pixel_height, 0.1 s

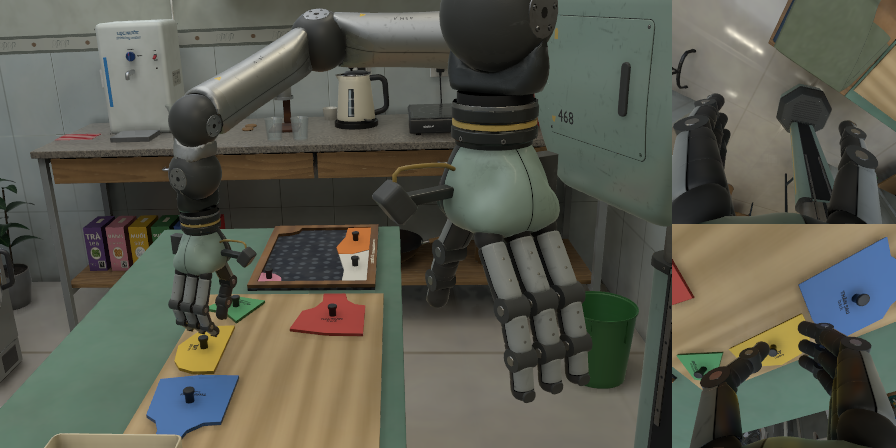R -217 482 976, 0 100 0, -46 0 -89, 33, tips 0 -26 145, 23 25 147, 0 25 147, -23 24 147. L 107 254 481, 0 100 0, -39 0 92, 126, tips 0 76 145, 23 -74 147, 0 -74 147, -23 -74 147. Base. Camera 570, -1 33 95, 100 4 0

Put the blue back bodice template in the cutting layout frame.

R196335086501474501499t500500500i500500500m500500500r500500500 L487325315 B500500500
